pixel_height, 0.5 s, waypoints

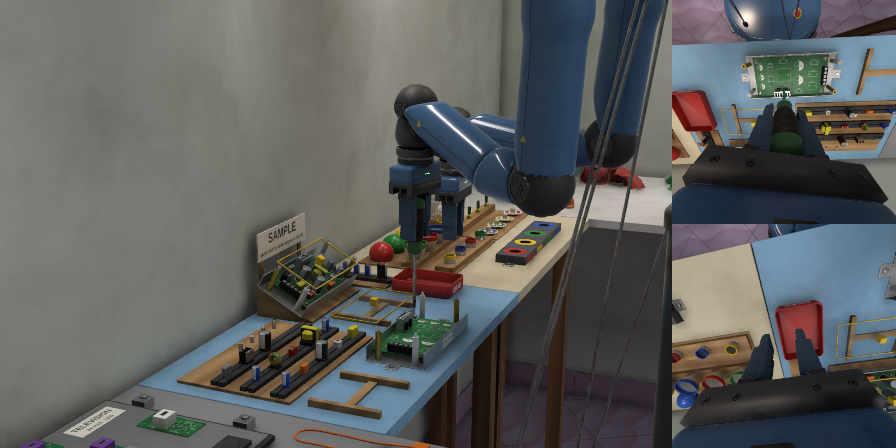R 239 525 2023, 0 100 0, -42 0 -91, 32. L 137 447 1729, 0 100 0, -62 0 -79, 30. Base. Camera 650, 0 24 97, 100 1 0

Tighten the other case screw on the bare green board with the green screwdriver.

R452231125 L409222202501462500470 B500500500
